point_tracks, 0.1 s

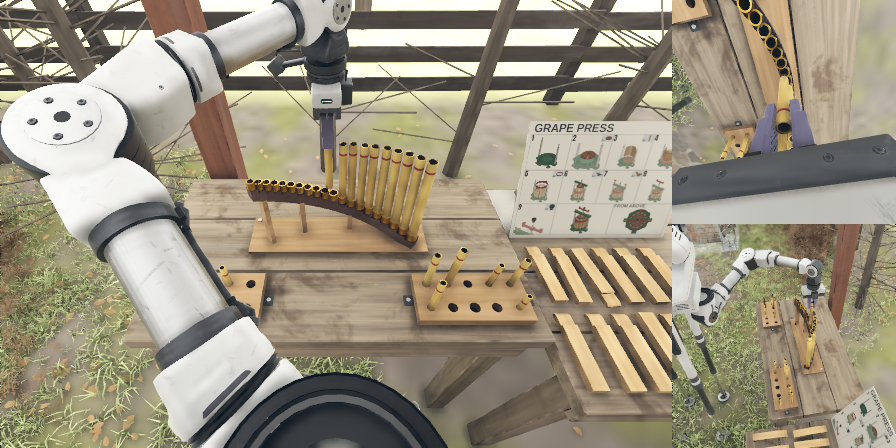R -17 -168 616, 0 66 75, -4 -75 66, 15. Base. Head 0 49. Camera 630, 0 -66 -75
0: (324.8, 76.2, 0.526)
1: (326.7, 143.0, 0.605)
2: (326.3, 132.7, 0.628)
base: (0.000, 0.000, 0.000)
head: (-0.002, 0.851)

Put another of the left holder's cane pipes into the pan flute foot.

0: (324.8, 75.5, 0.527)
1: (326.7, 139.8, 0.612)
2: (326.4, 134.0, 0.625)
